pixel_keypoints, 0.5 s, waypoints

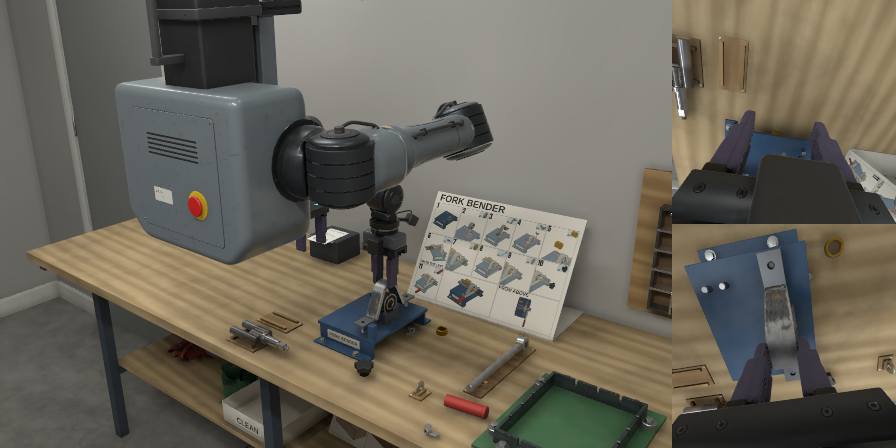R 117 133 1611, 3 94 34, 75 20 -63, 30. L -64 47 1751, 3 94 33, 66 -27 70, 63. Base. Camera 818, -3 -94 -34

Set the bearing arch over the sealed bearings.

R548513503542581500554586504 L472459500 B500500500
